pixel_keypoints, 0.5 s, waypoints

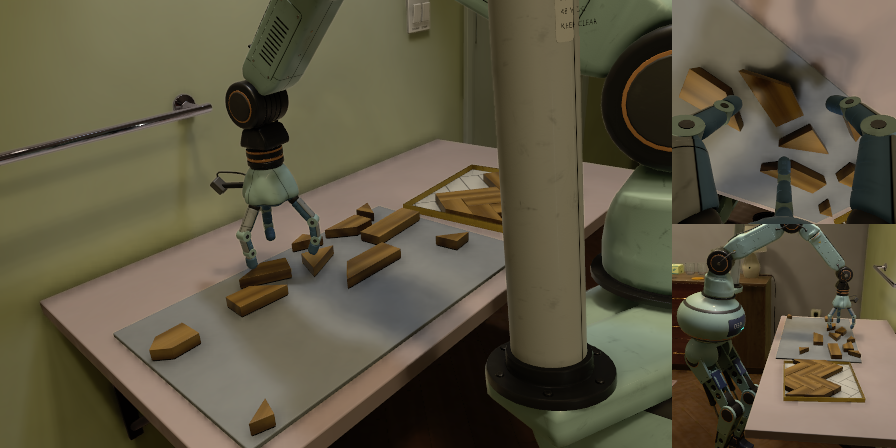R -100 39 968, 9 91 40, 65 -36 67, 104, tips 0 -60 147, 52 30 146, -52 30 146. Base. Camera 478, -9 -91 -40

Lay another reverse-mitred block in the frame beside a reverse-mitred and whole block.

R418451488399571490456527490t500499500i500500500m499500500 B500500500
